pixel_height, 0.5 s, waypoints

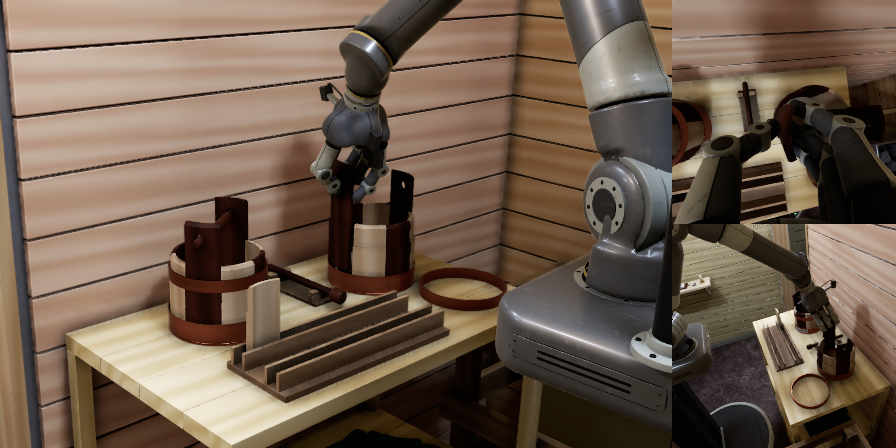R 23 429 1541, -14 91 39, 83 -11 54, 2, tips 0 -16 175, 30 13 178, 0 9 178, -30 14 178. Base. Camera 630, 1 31 95, 100 -2 0

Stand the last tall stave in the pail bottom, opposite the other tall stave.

R345186194500502500498t500526487i500485494m500486493r500484493 B500500500
